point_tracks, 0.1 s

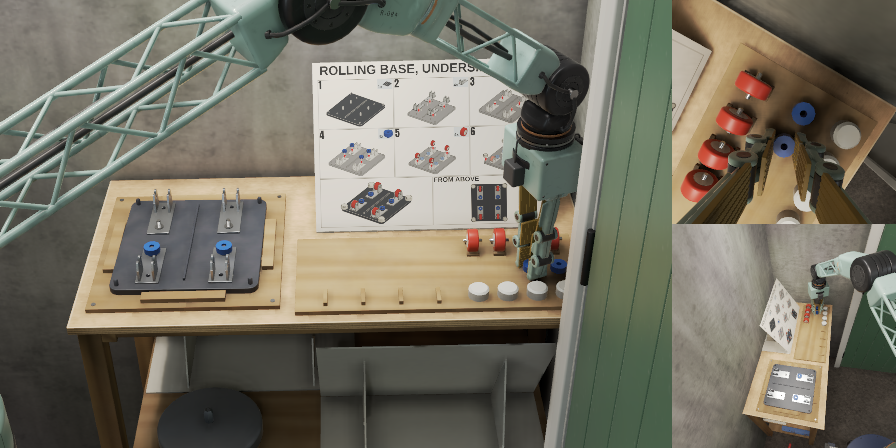R 329 60 1818, 2 81 58, 37 53 -76, 24. Base. Camera 1145, -2 -81 -58
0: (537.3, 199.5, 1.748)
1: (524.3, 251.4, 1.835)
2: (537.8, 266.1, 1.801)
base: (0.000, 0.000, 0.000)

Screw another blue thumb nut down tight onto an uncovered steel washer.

0: (537.9, 193.9, 1.742)
1: (526.2, 247.8, 1.825)
2: (537.0, 259.2, 1.798)
